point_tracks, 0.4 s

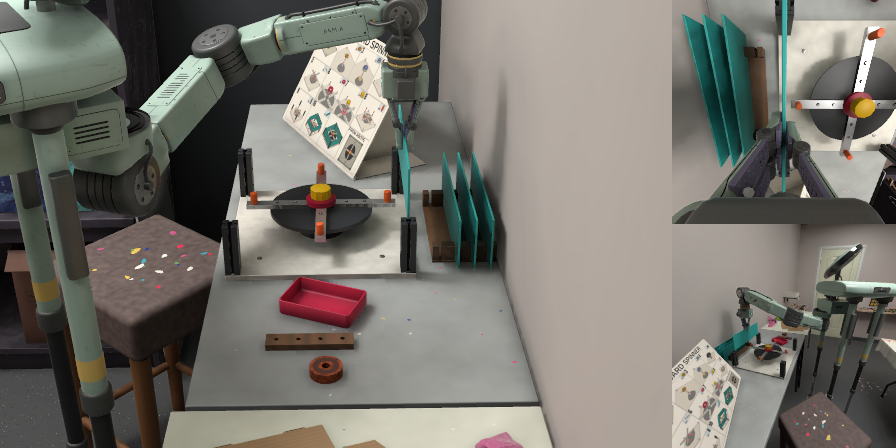R 129 -159 1818, 3 88 48, -100 2 1, 3. Base. Camera 908, -2 -88 -47
0: (403.6, 79.0, 1.761)
1: (409.1, 138.9, 1.818)
2: (396.9, 139.2, 1.818)
base: (0.000, 0.000, 0.000)

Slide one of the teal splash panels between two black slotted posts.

0: (403.7, 83.6, 1.769)
1: (408.3, 143.4, 1.825)
2: (397.8, 143.7, 1.825)
